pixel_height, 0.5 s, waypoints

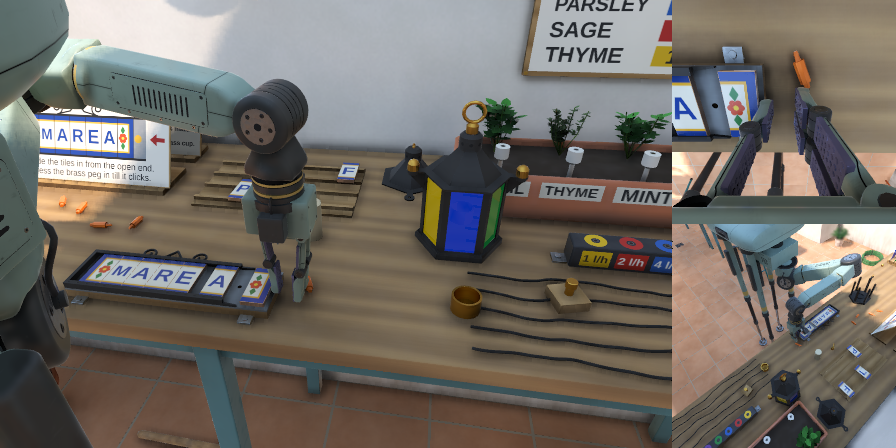R -81 445 528, -1 100 0, 98 1 -19, 22. Base. Camera 482, -2 55 83, 100 3 0

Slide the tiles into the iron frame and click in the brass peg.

R264278035500500500500 B500500500
